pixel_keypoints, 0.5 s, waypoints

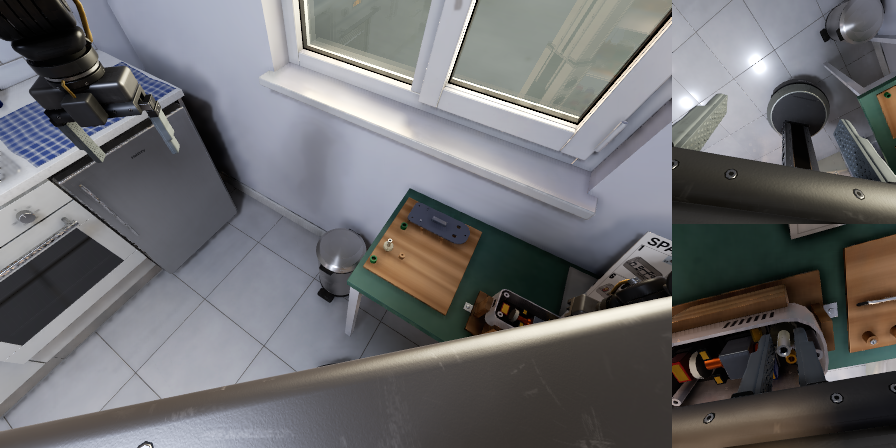R 549 251 652, 0 55 84, 83 47 -31, 21. L -334 -125 462, 0 55 84, 98 -15 10, 110. Base. Camera 799, 0 -55 -84

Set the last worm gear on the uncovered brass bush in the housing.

R785616429730635439746648441 L244281500 B500500500
